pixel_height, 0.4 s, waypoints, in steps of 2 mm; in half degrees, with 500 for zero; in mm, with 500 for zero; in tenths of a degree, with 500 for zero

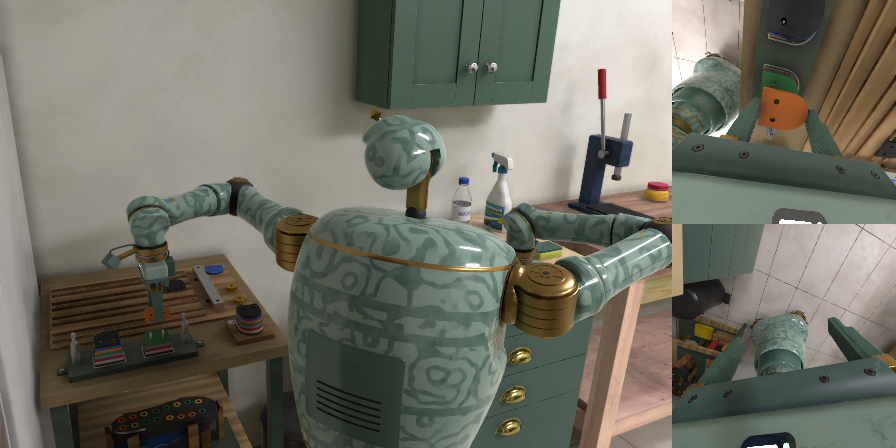R 428 628 1241, 0 100 0, 87 0 -49, 110. L -375 601 1141, 1 100 0, -42 1 91, 59. Base. Camera 1564, 1 33 94, 100 -2 0

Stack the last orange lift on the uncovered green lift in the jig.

R511306468 L153319471499500500496 B500500500
